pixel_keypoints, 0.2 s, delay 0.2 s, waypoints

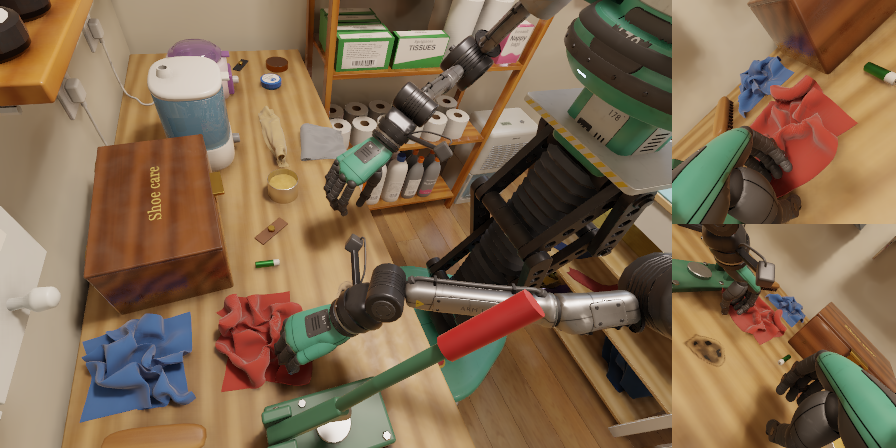R 32 -39 684, -18 65 73, -80 34 -50, 30, tips 15 25 125, 21 69 125, 4 69 125, -12 70 121, -28 72 109. L -52 211 595, -7 62 78, 98 -10 18, 27, tips 15 -26 124, 21 -67 125, 4 -68 125, -12 -69 122, -27 -71 109. Base. Camera 614, 10 -62 -78

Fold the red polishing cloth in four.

R530401500524467497507476501t500500499i500500500m500501500r500500500l500501500 L473634505487672505458680503t500499500i500500500m500499501r500501500l500501500 B500500500
